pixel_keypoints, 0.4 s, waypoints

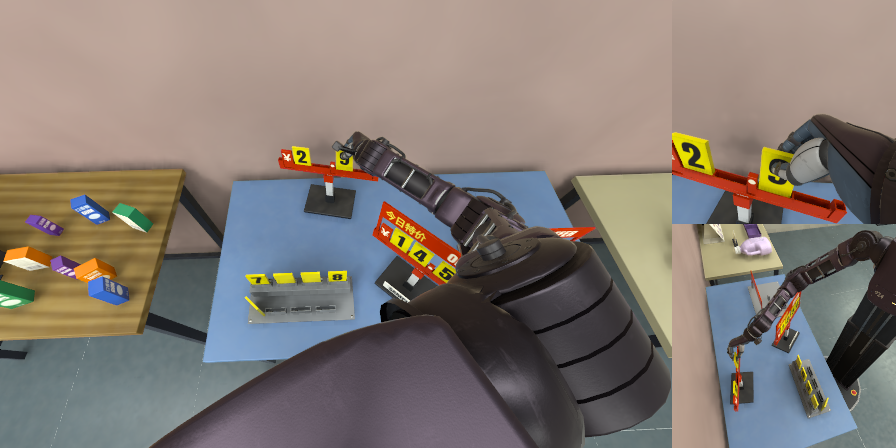R 24 -198 795, -46 19 87, 31 -88 36, 1, tips 12 33 104, 18 46 106, 4 47 106, -10 57 102, -23 58 92. Base. Camera 853, 0 -48 -88

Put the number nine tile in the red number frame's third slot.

R531369518507401517509395513t501513495i500494498m500495498r500500500l500499500 B500500500
